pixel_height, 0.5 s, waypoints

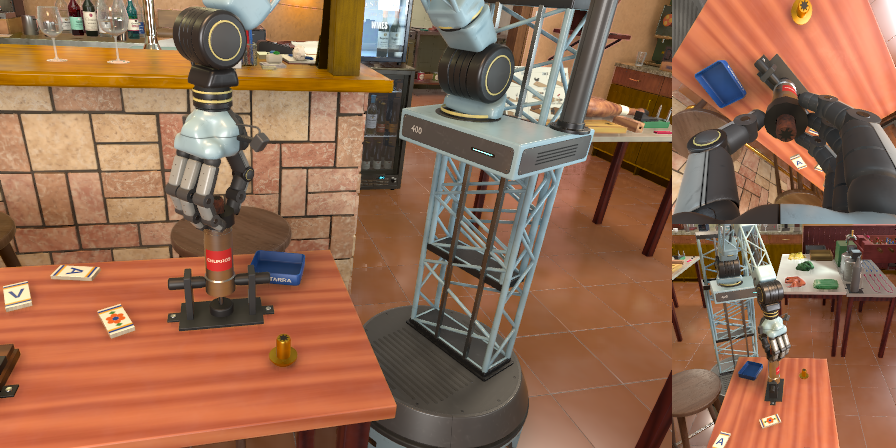R -181 352 759, 0 100 0, -53 0 -85, 52, tips 0 -36 176, 30 27 177, 0 39 179, -30 27 176. Camera 570, 3 43 90, 100 -6 0

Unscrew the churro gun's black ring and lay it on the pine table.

R215208220500390500485t500514497i500499500m500486497r500499500
